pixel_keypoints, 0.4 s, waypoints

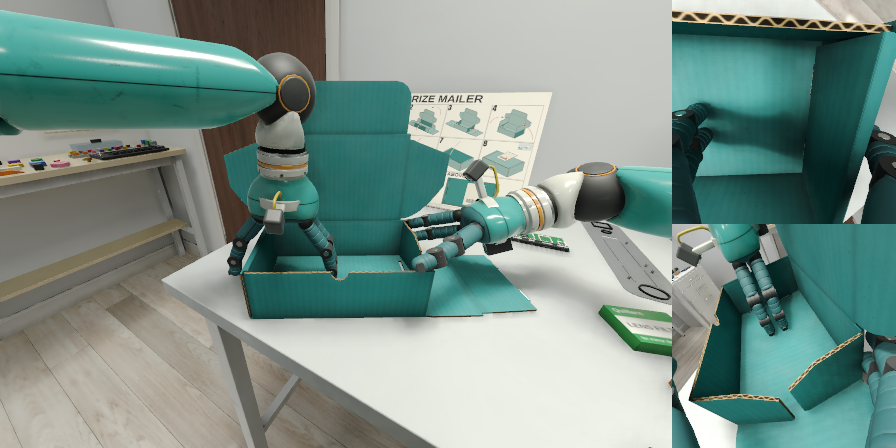R 101 29 359, -93 29 22, 17 -18 97, 126, tips 0 -96 132, 12 77 146, -12 75 146. L -77 69 368, -8 89 45, -100 -7 -4, 126, tips 0 73 145, 12 -72 147, -12 -71 146. Base. Head -3 27. Camera 251, 0 -89 -45

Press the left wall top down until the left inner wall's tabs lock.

R655493501574553500563513500t500518512i500502499m500506495 L453470516399571505495586519t500500500i500501501m500502501
